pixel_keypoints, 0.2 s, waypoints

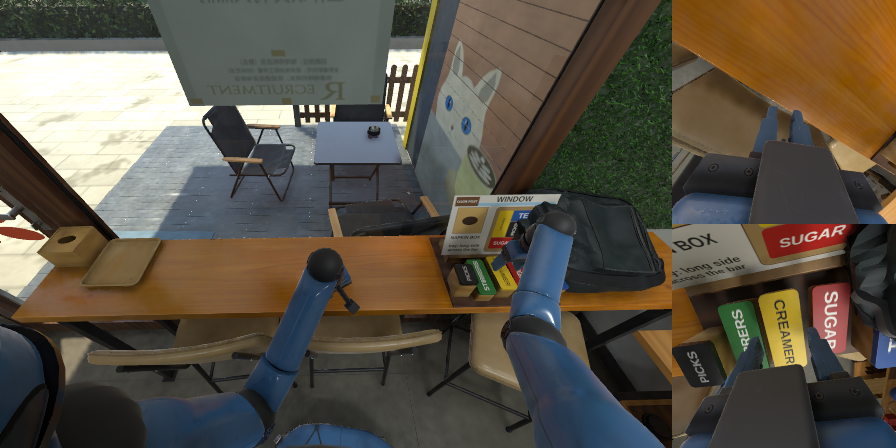R 541 132 828, -1 57 82, 100 -2 2, 60. L -6 191 748, 7 46 88, 89 -43 15, 19. Base. Camera 1741, 0 -68 -73

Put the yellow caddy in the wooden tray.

R688539517654566516678565515 L493580500 B500500500
